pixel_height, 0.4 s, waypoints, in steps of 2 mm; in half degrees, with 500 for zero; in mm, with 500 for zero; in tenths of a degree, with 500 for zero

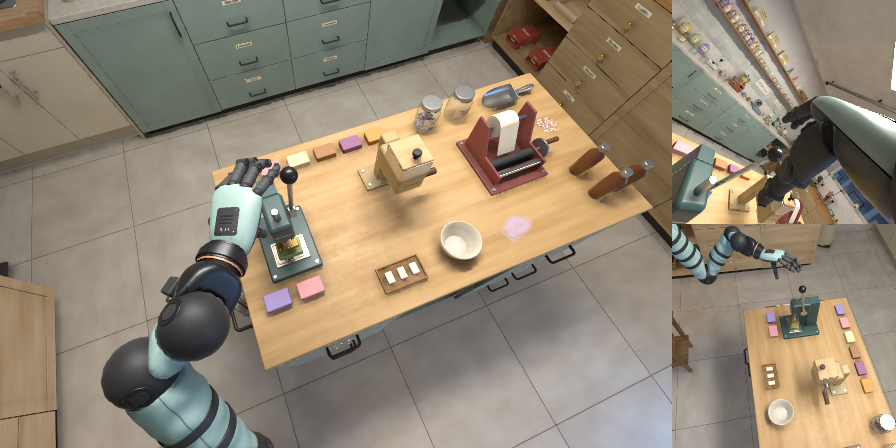R -137 467 254, 25 77 59, -11 -58 80, 96, tips 15 -12 123, 26 105 124, 5 106 126, -16 107 122, -39 99 105. Base. Camera 1802, 0 91 41, 100 0 0

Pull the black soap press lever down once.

done
